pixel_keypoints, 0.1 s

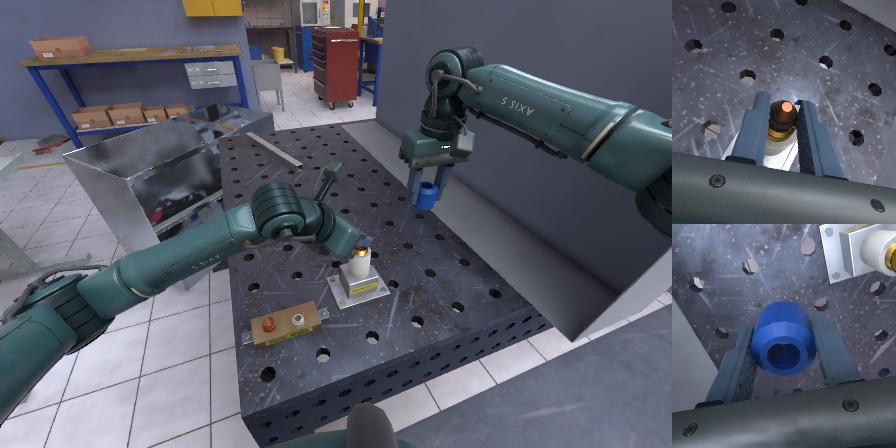R 169 -55 530, 0 78 62, -96 17 -22, 42. L 46 25 530, 59 20 78, 63 49 -60, 22. Base. Head 6 39. Camera 506, 0 -78 -63

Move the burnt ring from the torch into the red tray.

R602363500598452498575458502 L483499501530526504517511497
